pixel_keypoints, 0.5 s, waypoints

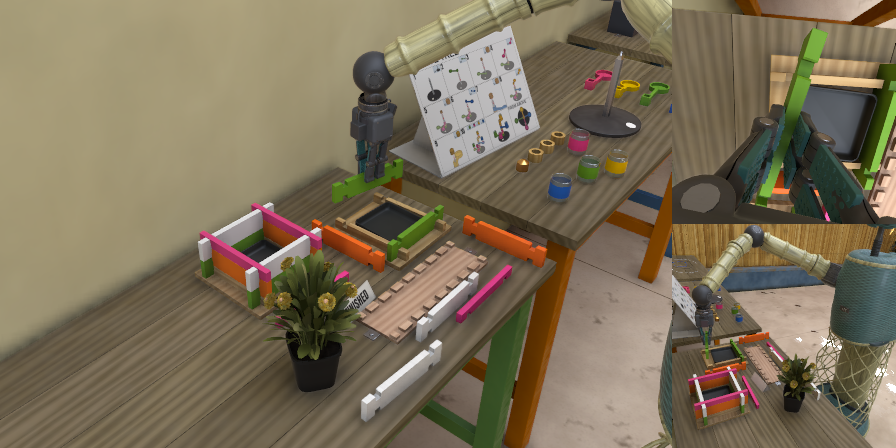R 79 -120 1560, 1 83 56, 60 45 -66, 11. Base. Camera 911, 0 -82 -57

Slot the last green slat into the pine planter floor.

R532372504528442501534446507 B500500500
